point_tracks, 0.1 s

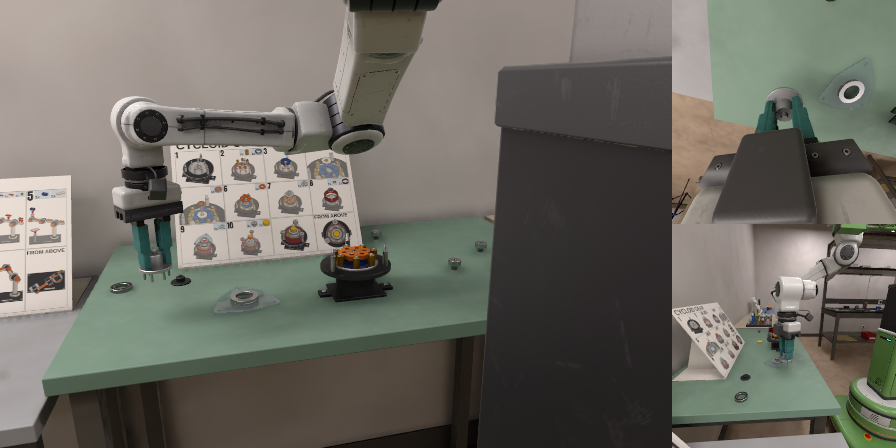R -303 56 832, 1 96 27, 75 -19 64, 24. Base. Camera 389, -1 -96 -28
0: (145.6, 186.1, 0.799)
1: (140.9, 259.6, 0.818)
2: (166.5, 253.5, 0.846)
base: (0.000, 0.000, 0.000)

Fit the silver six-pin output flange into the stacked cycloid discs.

0: (179.5, 176.7, 0.817)
1: (181.1, 247.4, 0.843)
2: (192.2, 244.8, 0.855)
